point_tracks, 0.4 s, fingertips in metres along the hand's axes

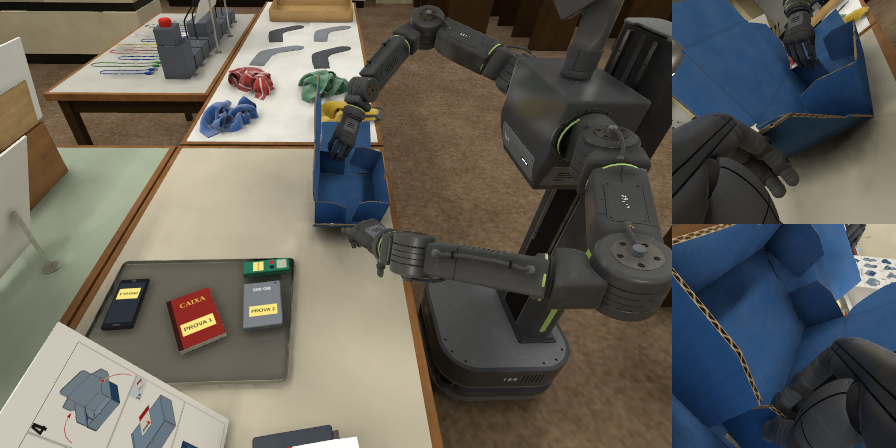R 11 -188 1120, -39 69 61, -9 63 -77, 0, tips 13 33 104, 18 42 105, 4 43 104, -10 43 101, -23 34 89. L 66 51 826, -17 49 86, 41 83 -39, 64, tips 12 23 98, 18 -53 105, 3 -53 105, -11 -54 102, -24 -88 86. Base. Camera 642, 1 -76 -65
0: (356.3, 122.3, 1.047)
1: (339.0, 155.9, 1.128)
2: (338.4, 159.4, 1.113)
3 thumb: (0.013, 0.033, 0.104)
4 index: (0.018, 0.042, 0.105)
5 middle: (0.004, 0.043, 0.104)
6 ring: (-0.010, 0.043, 0.101)
7 little: (-0.023, 0.034, 0.089)
10: (381.5, 218.7, 0.724)
11: (374.7, 264.0, 0.810)
12: (357.4, 230.3, 0.843)
13 thumb: (0.012, 0.023, 0.098)
14 index: (0.018, -0.053, 0.105)
15 middle: (0.003, -0.053, 0.105)
16 ring: (-0.011, -0.054, 0.102)
17 little: (-0.024, -0.088, 0.086)
base: (0.000, 0.000, 0.000)

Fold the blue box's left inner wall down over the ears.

0: (355.3, 125.8, 1.054)
1: (339.2, 159.3, 1.136)
2: (338.7, 162.8, 1.120)
3 thumb: (0.017, 0.062, 0.087)
4 index: (0.016, 0.023, 0.096)
5 middle: (0.004, 0.036, 0.101)
6 ring: (-0.010, 0.041, 0.100)
7 little: (-0.023, 0.040, 0.092)
10: (388.1, 182.6, 0.754)
11: (379.4, 229.0, 0.842)
12: (358.3, 198.8, 0.868)
13 thumb: (0.012, 0.026, 0.096)
14 index: (0.018, -0.054, 0.106)
15 middle: (0.003, -0.054, 0.105)
16 ring: (-0.011, -0.054, 0.103)
